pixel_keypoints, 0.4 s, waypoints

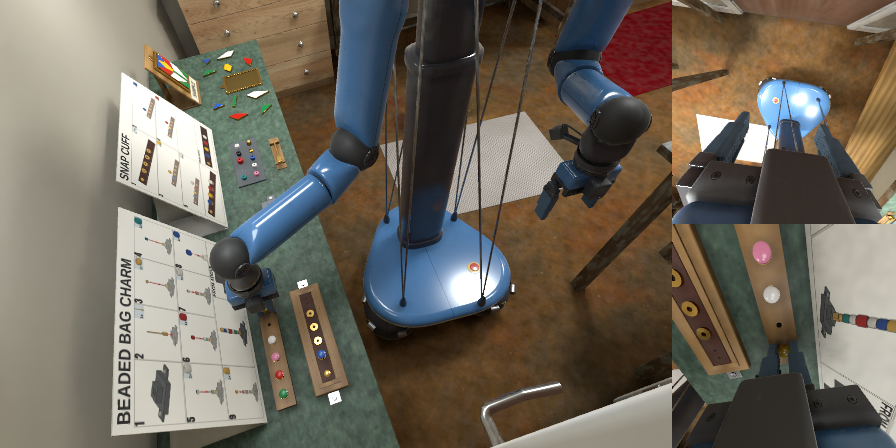R -161 188 856, 11 57 82, -95 30 -8, 16. L 476 -38 787, 11 56 82, -97 24 -4, 94. Base. Camera 817, -11 -56 -82

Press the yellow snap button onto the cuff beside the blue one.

R413584474435617476423622477 L752412500 B500500500
